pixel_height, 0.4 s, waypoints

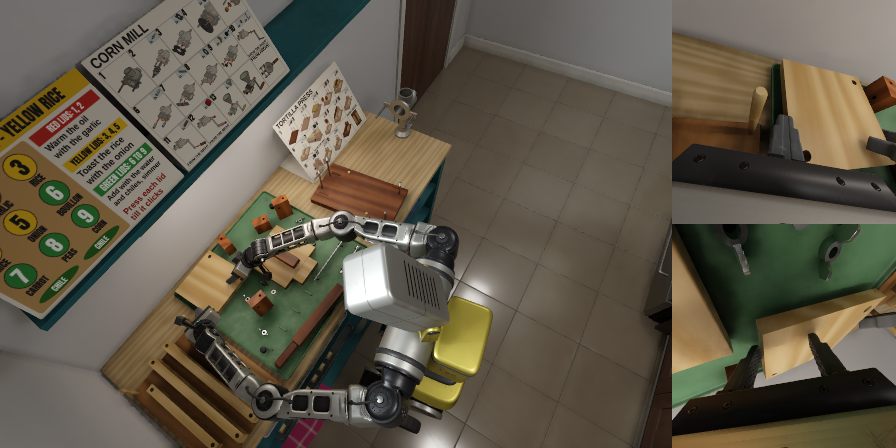R -490 1233 516, -67 74 -7, -23 -30 -93, 66. L -597 1232 376, -51 59 63, 69 -15 70, 0. Base. Camera 1279, -8 87 49, 100 9 0

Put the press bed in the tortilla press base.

R229274073497496501498 L199304073502504498500
